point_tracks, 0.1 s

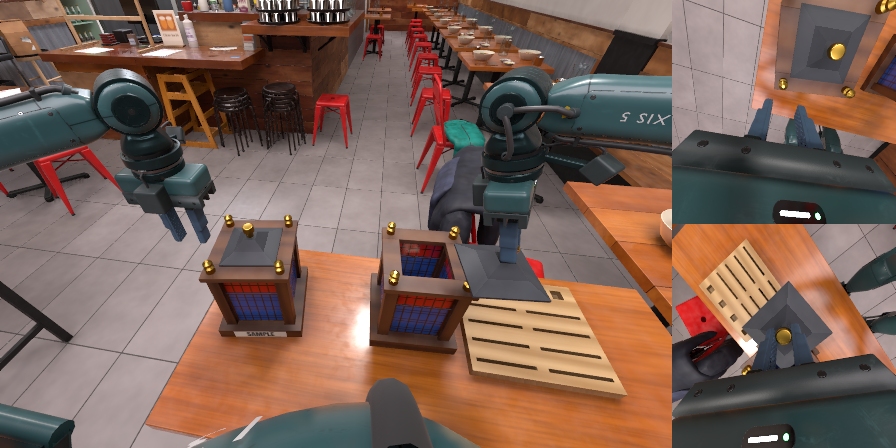R 259 35 412, 27 83 48, -56 54 -63, 21. L -240 16 458, 0 75 66, 99 7 -8, 32. Base. Camera 635, 0 -75 -67
0: (511.7, 172.4, 0.354)
1: (511.4, 238.9, 0.425)
2: (506.9, 255.3, 0.399)
10: (159.8, 168.7, 0.379)
11: (205.2, 233.5, 0.457)
12: (175.3, 231.4, 0.460)
base: (0.000, 0.000, 0.000)

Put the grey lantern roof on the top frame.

0: (475.7, 149.9, 0.375)
1: (480.3, 220.3, 0.438)
2: (477.2, 227.2, 0.426)
10: (159.5, 168.7, 0.379)
11: (205.0, 233.6, 0.456)
12: (175.1, 231.5, 0.460)
